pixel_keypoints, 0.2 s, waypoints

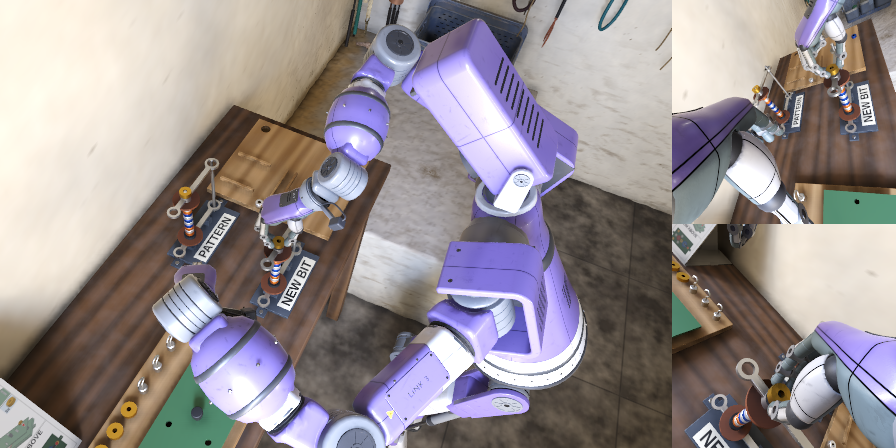R -117 33 1167, -13 61 78, -99 -11 -8, 17, tips 15 29 124, 24 60 126, 6 61 125, -11 42 56. L -223 147 983, -13 61 78, 14 79 -59, 96, tips 15 12 123, 21 -106 124, 4 -106 125, -13 -107 122. Base. Camera 1156, 13 -61 -78

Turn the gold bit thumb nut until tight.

R445468500446527497437520503t502518495i498492497m500493497r500500500 L366570500 B500500500
